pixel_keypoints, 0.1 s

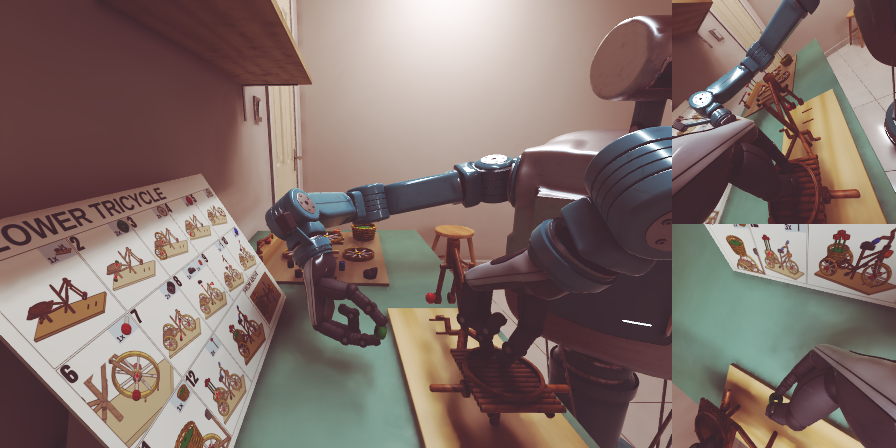R 52 147 434, 84 33 -44, -31 94 12, 7, tips 16 30 124, 16 58 125, 7 45 63. L 179 143 355, 1 97 25, 49 22 -85, 0, tips 15 -36 124, 16 -55 125, 6 -43 74. Base. Camera 1121, -1 -97 -25

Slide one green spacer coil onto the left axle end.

R470630430546674403543695405t501514496i502487495m500500500 L670548504667707495646687511t499505501i499493502m500500499 B500500500
